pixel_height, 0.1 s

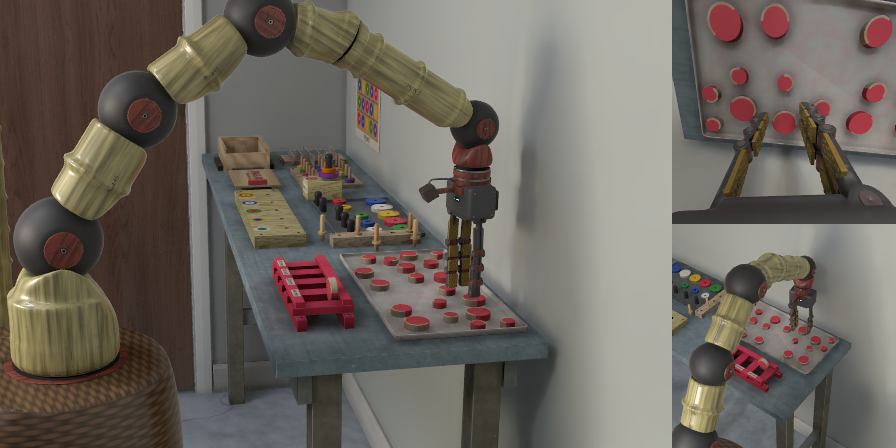R 233 553 1635, -1 100 1, -36 -1 93, 47. Base. Camera 600, 0 27 96, 100 -1 0

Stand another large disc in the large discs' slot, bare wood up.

R465282043500499499500 B500500500
